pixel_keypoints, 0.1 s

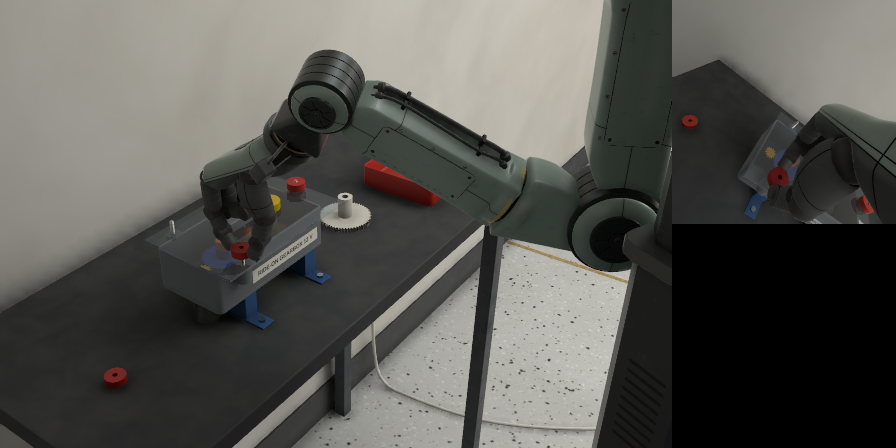R -119 24 1069, 0 85 53, -81 -31 50, 9, tips 19 36 148, 21 77 150, 8 52 79, -14 49 70. Camera 1528, 0 -85 -53

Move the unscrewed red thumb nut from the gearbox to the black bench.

R398388491410518494398510489t501510497i501491497m500500499r500501498
